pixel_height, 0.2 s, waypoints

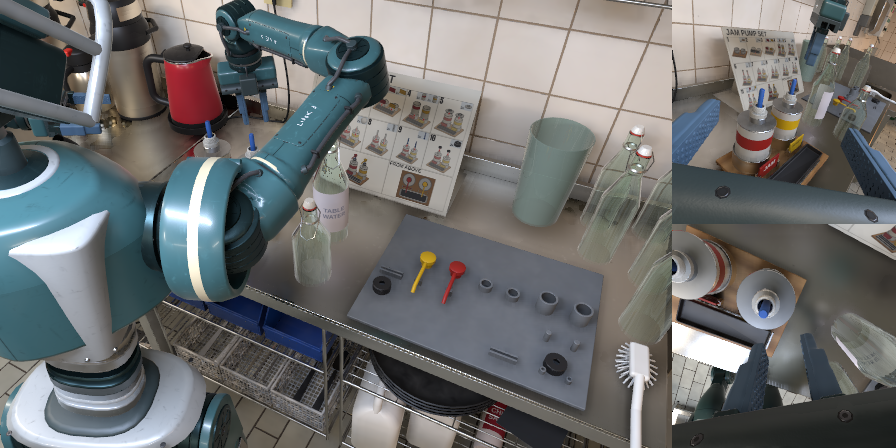R -171 551 933, 4 100 7, 98 -5 17, 31. L -501 546 938, 98 10 16, 16 1 -99, 110. Base. Camera 819, 0 68 73, 100 0 0

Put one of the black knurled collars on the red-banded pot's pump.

R266119288504460497505 L099112273 B500500500
